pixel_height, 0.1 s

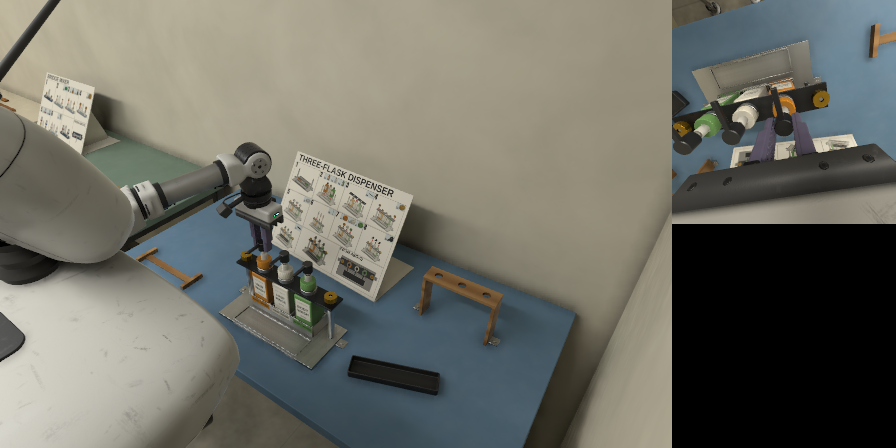R -186 651 888, -1 100 1, -81 -1 59, 23. Base. Camera 852, -1 56 83, 100 1 0

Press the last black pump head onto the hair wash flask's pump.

R262246192499500500477 B500500500
